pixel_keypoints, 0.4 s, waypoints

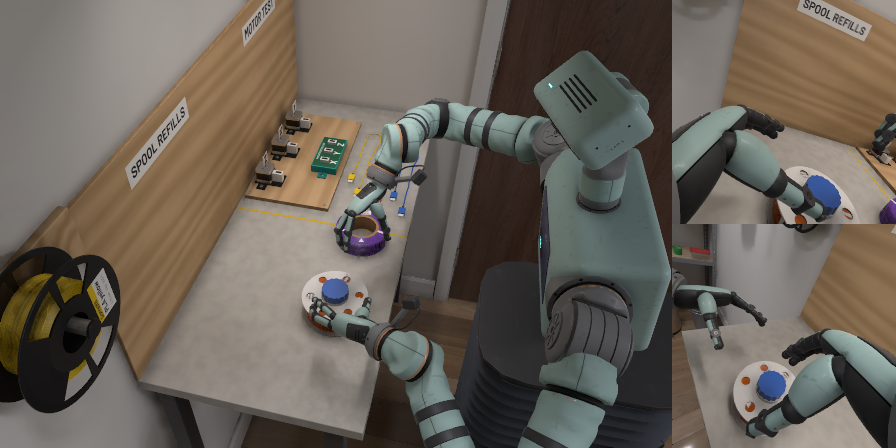R 60 34 1146, 13 93 33, -94 23 -26, 76, tips 12 -5 104, 17 84 106, 4 83 105. L 11 147 1087, -13 -36 93, 99 -2 14, 81, tips 13 10 103, 18 -89 104, 3 -90 105. Base. Camera 1839, 0 -73 -68

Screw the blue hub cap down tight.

done
